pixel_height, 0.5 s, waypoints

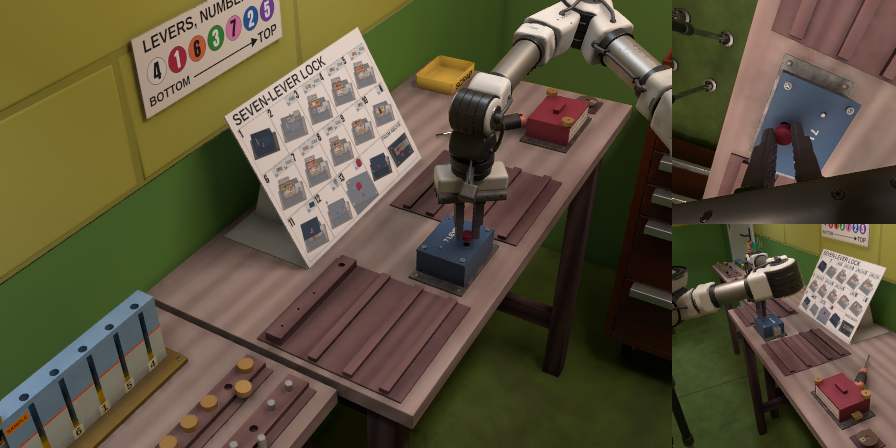R 190 813 1082, 1 100 0, -100 1 -4, 17. Base. Camera 882, -2 59 81, 100 4 0

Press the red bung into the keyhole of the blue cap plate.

R467231066500500500483 B500500500
